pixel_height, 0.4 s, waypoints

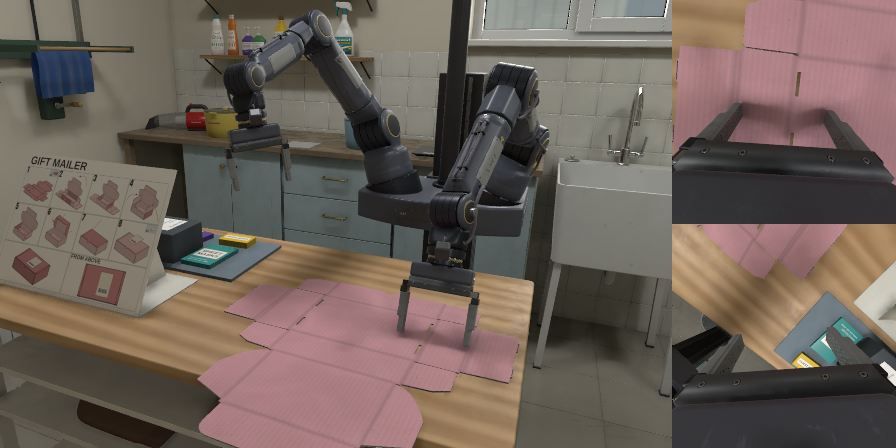R -163 279 1143, 16 99 -7, -93 12 -36, 110. L 182 480 827, -16 91 -38, -92 0 39, 109. Base. Camera 498, 0 32 95, 100 -1 0

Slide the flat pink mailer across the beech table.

R262179219500500500500 L461316012517495493501 B500500500
